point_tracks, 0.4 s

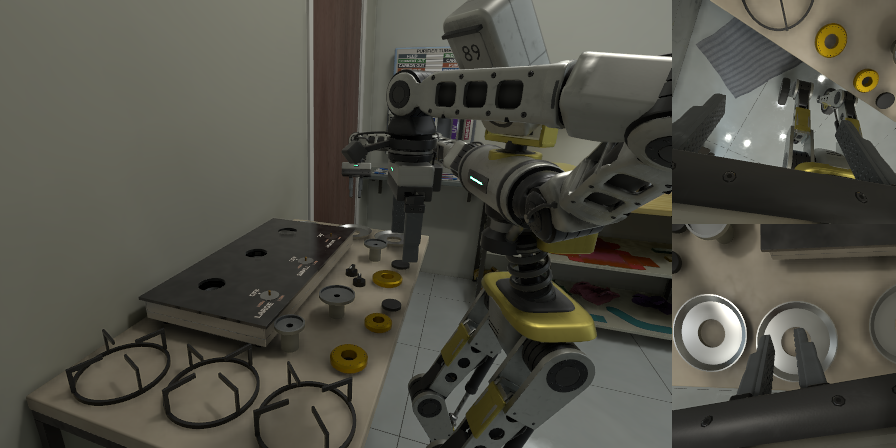R 74 -113 1426, -6 99 -8, -99 -5 11, 21. L 104 22 571, -2 95 32, 2 -32 95, 110. Base. Camera 517, 2 -95 -32
0: (355.9, 162.9, 1.436)
1: (359.5, 193.8, 1.423)
2: (348.9, 193.3, 1.428)
10: (408.8, 158.9, 0.533)
11: (396.6, 223.5, 0.633)
12: (410.0, 253.9, 0.510)
base: (0.000, 0.000, 0.000)

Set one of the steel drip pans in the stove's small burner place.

0: (358.6, 186.6, 1.487)
1: (357.8, 216.4, 1.465)
2: (348.1, 215.0, 1.480)
10: (408.8, 158.9, 0.533)
11: (396.6, 223.5, 0.633)
12: (410.1, 253.9, 0.510)
